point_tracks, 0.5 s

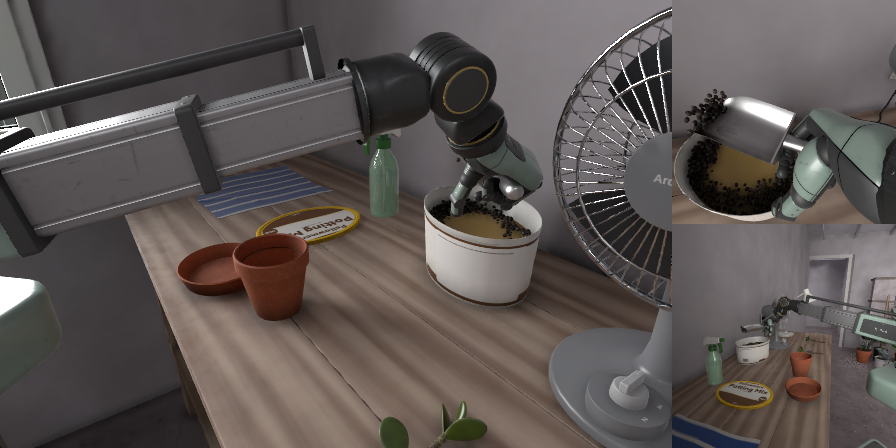R 209 -27 613, -7 62 78, 100 6 5, 16, tips 3 6 123, 19 34 106, 6 39 65, -6 24 58. Camera 390, -6 -91 -41
0: (519.4, 137.0, 0.519)
1: (472.5, 203.0, 0.612)
2: (497.8, 204.5, 0.614)
3: (0.003, 0.006, 0.123)
4: (0.019, 0.034, 0.106)
5: (0.006, 0.039, 0.065)
6: (-0.006, 0.024, 0.058)

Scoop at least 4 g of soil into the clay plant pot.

0: (500.8, 157.4, 0.510)
1: (458.0, 201.2, 0.621)
2: (485.2, 202.5, 0.620)
3: (0.004, 0.006, 0.124)
4: (0.018, 0.033, 0.106)
5: (0.005, 0.045, 0.065)
6: (-0.006, 0.023, 0.055)
